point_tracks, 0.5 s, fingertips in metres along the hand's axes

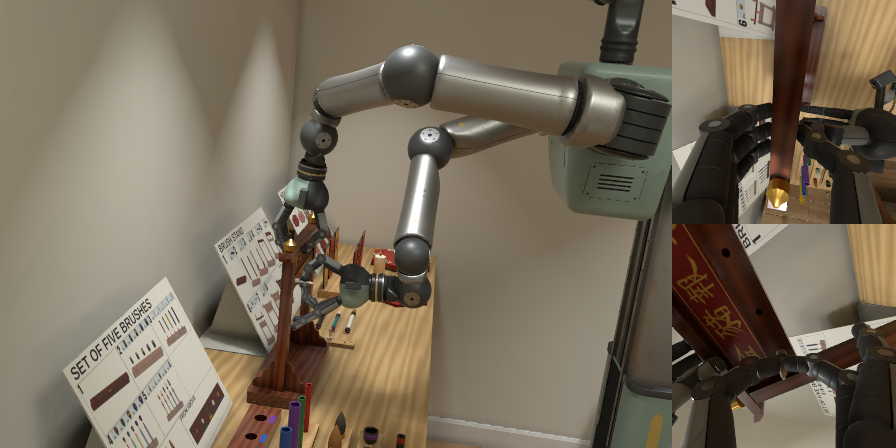R -74 123 1439, -99 -5 13, -6 99 -10, 0, tips 0 -11 129, 23 78 145, 0 6 130, -23 89 140. L -82 44 1447, -20 94 27, 96 24 -11, 20, tips 0 20 144, 23 -18 146, 0 -18 146, -23 -18 146. Base. Camera 743, 9 -96 -25
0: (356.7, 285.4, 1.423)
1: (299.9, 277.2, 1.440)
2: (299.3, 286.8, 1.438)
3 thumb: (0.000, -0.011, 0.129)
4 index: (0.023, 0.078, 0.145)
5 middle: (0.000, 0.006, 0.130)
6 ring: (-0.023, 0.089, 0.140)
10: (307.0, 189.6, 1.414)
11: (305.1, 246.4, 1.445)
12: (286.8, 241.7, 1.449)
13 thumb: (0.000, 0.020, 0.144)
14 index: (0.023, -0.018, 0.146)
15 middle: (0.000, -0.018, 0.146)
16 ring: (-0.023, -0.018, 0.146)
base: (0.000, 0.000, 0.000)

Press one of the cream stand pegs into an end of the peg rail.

0: (358.5, 285.8, 1.422)
1: (301.6, 277.6, 1.439)
2: (301.0, 287.2, 1.437)
3 thumb: (0.000, -0.007, 0.126)
5 middle: (0.000, -0.003, 0.125)
6 ring: (-0.023, 0.089, 0.139)
10: (306.3, 189.5, 1.414)
11: (301.1, 245.5, 1.445)
12: (289.5, 242.5, 1.448)
13 thumb: (0.000, -0.004, 0.132)
14 index: (0.023, -0.003, 0.141)
15 middle: (0.000, -0.002, 0.141)
16 ring: (-0.023, -0.002, 0.141)
